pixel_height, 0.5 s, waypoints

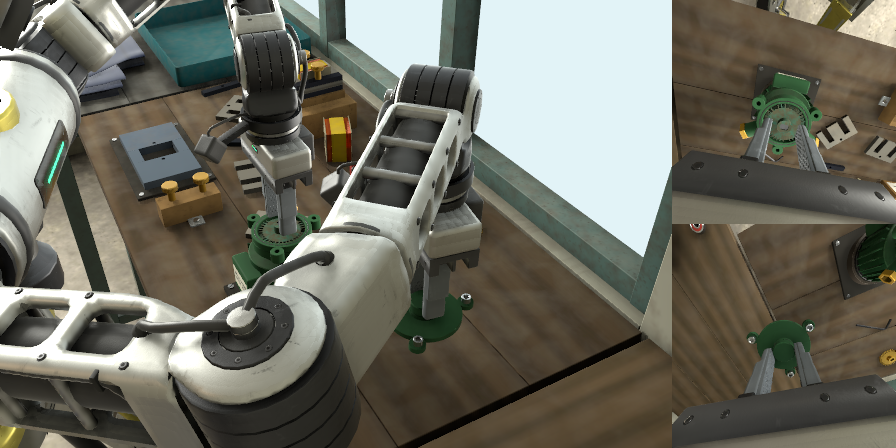R 75 477 510, 0 100 0, -29 0 96, 29. L -86 522 707, -1 100 0, -45 0 89, 34. Base. Camera 679, -2 60 80, 100 3 0

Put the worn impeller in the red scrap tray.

R424291203500500500471 L280220148500500500500
